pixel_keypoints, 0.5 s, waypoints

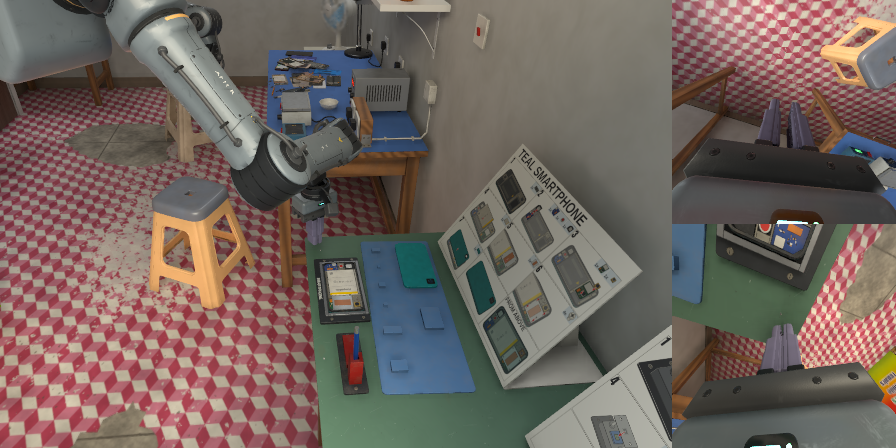R -50 31 1156, -3 82 58, -80 33 -50, 2. L -342 -260 1360, -3 82 57, -31 -55 77, 15. Base. Camera 721, 3 -82 -58

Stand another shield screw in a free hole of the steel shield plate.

R480458499485519500474525497 L373298500377357500378364500 B500500500
